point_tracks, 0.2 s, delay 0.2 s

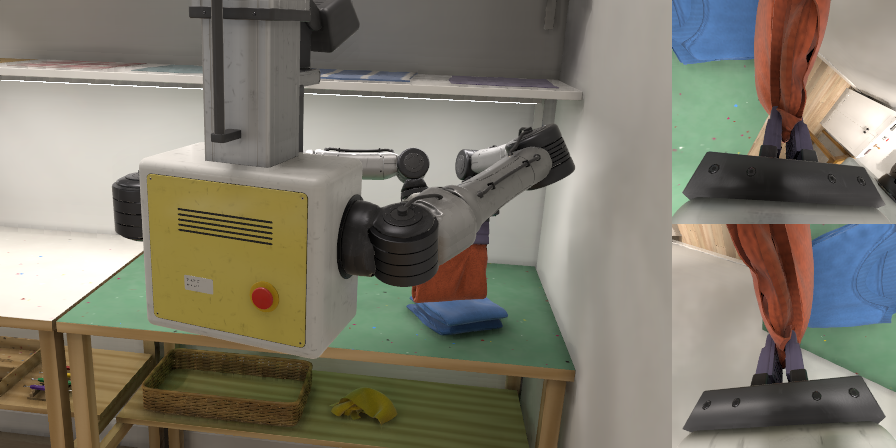R 323 35 1522, 1 98 -18, -21 17 96, 8. L 196 40 1494, 14 98 -15, 20 -17 -96, 10. Base. Camera 1456, 3 -96 -29
0: (475.3, 186.9, 1.543)
1: (480.1, 237.6, 1.508)
2: (475.0, 239.5, 1.536)
10: (414.7, 188.3, 1.512)
11: (425.5, 239.8, 1.480)
12: (421.1, 241.8, 1.508)
base: (0.000, 0.000, 0.000)

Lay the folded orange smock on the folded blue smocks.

0: (493.7, 191.4, 1.529)
1: (502.0, 242.7, 1.497)
2: (495.9, 244.4, 1.521)
10: (435.9, 194.9, 1.484)
11: (450.2, 247.1, 1.455)
12: (444.3, 249.0, 1.481)
